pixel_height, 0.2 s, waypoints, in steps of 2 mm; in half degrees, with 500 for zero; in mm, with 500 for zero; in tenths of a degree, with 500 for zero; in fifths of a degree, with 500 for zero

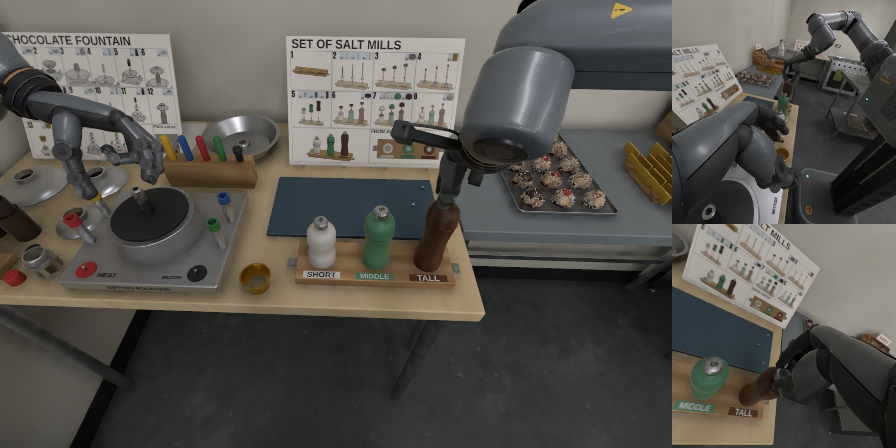R 167 333 353, -1 100 0, 34 0 94, 16, tips 16 29 124, 25 62 124, 6 62 124, -13 42 57. L -292 281 327, 31 70 -65, -90 0 -43, 56, tips 16 -10 124, 27 -83 125, 6 -83 124, -13 -40 67. Base. Head 0 49. Camera 1394, 0 75 66, 100 0 0

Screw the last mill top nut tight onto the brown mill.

R444194529499535500485t502516496i499493498m500492497r500499501 L118179556500500500499t500501500i500500500m500500500r500500500 B500500500
